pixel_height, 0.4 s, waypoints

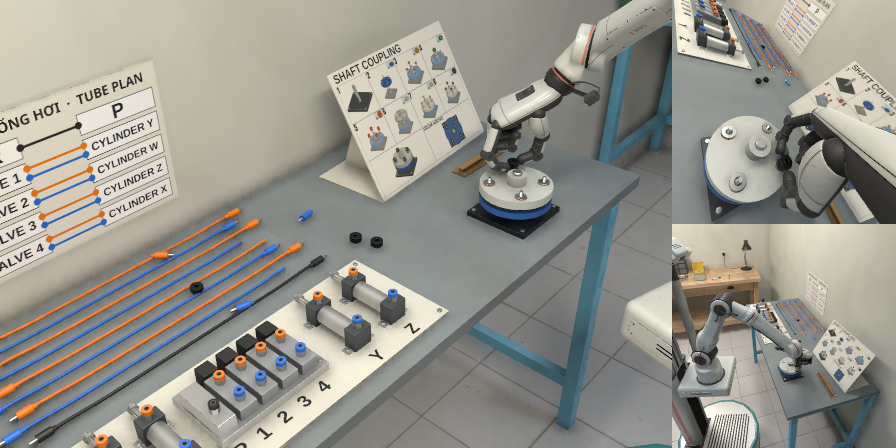R 342 801 1380, 0 100 0, -100 0 7, 7, tips 9 45 154, 41 84 156, 9 63 99, -14 59 88, -31 59 79. Base. Camera 880, -2 56 83, 100 4 0

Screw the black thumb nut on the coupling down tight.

R511167078500500500493t508509499i495490497m500500500r500500499l501500499 B500500500
